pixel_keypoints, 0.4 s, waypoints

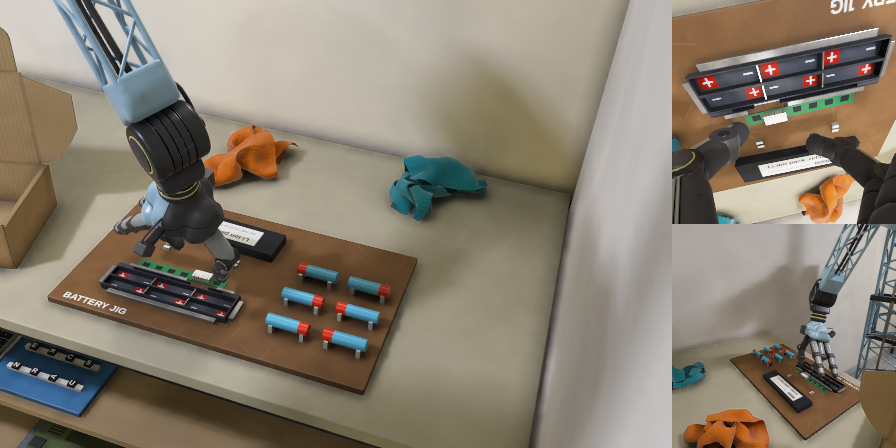R -225 49 1190, -3 57 82, -84 -46 28, 62, tips 0 -52 176, 30 125 157, 0 33 161, -30 125 157. Camera 839, 4 -79 -61

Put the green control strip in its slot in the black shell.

R353492505381561513345544500t500518482i500500500m500497499r500499501
